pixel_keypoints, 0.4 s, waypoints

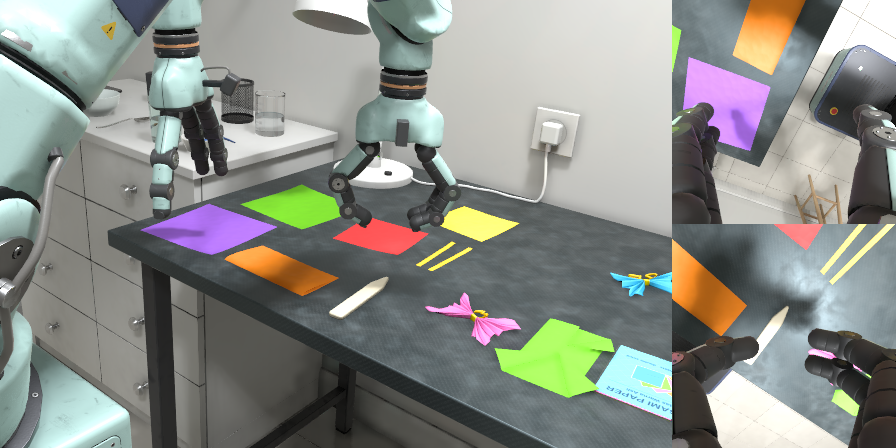R 75 -1 931, -5 92 38, 100 5 1, 49, tips 0 -38 162, 15 33 160, -15 34 160. L -209 -61 967, 0 93 38, -19 37 -91, 152, tips 0 92 177, 15 -91 178, -15 -91 178. Camera 1199, 5 -92 -38

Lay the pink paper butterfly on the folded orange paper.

R603389472570520466614516482t500503497i500501500m500500501 L345267524344418524357368522t500500500i500500500m500500500
